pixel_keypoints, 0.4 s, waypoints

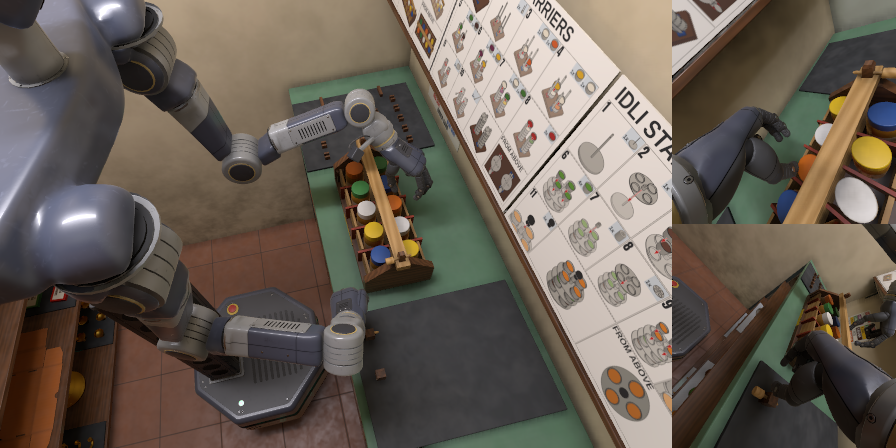R 38 209 897, 31 45 84, -22 -82 52, 16, tips 15 25 124, 15 68 125, 7 44 74, -10 40 66, -21 39 60. L 171 -81 977, 11 62 78, -91 -25 33, 40, tips 15 -19 125, 24 -75 126, 6 -74 125, -10 -40 66, -22 -39 60. Base. Camera 944, -6 -52 -85

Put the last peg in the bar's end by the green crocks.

R503640491522673492517650492t500500500i500500500m500500500r500500499l500500500 L570393500556445501583454499t500500500i500500500m500500500r500500500l500500500 B500500500
